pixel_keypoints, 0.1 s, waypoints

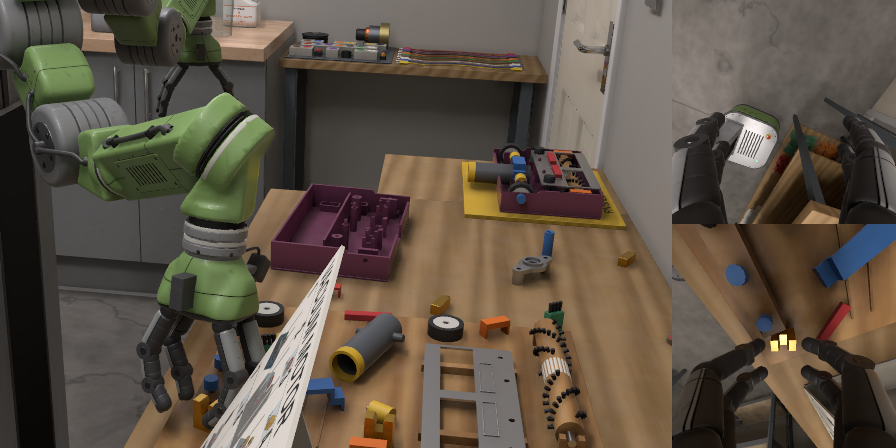R -134 172 889, -12 97 20, 87 20 -44, 40, tips 18 -28 147, 18 28 147, -18 28 147, -18 -28 147. L -280 -236 1855, -4 94 35, 95 -7 30, 126, tips 18 74 147, 18 -74 147, -18 -74 147, -18 74 147. Base. Camera 524, 4 -94 -35

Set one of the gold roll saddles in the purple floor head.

R374585500340749499385774501t500504500i500496500m500496500r500504500 L361238500397324500326328500 B500500500
